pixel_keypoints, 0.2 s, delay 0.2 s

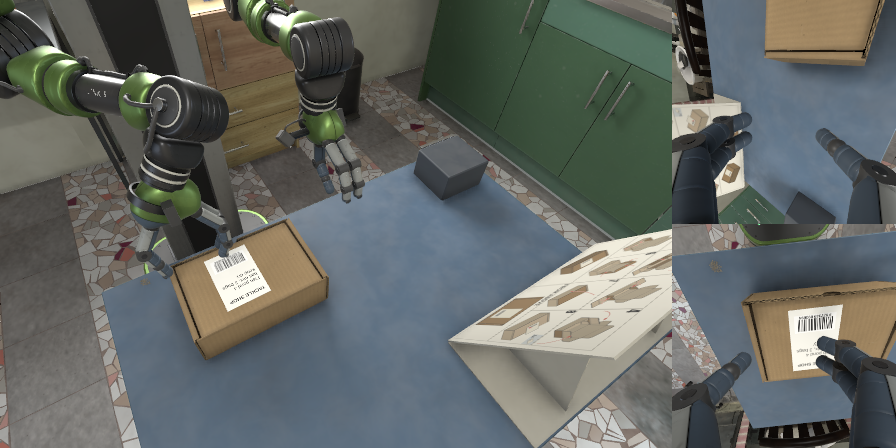R -225 52 606, 9 74 67, 86 -40 33, 71, tips 0 -45 146, 12 44 147, -12 43 147. L 6 -63 687, 26 91 33, -44 -19 88, 70, tips 0 44 145, 12 -43 146, -12 -43 147. Base. Camera 640, 3 -64 -77

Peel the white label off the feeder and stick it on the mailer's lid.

R245498385260620383322577385t500501500i500500500m500500500 L484348500491442503515451496t500500500i500500500m500499500
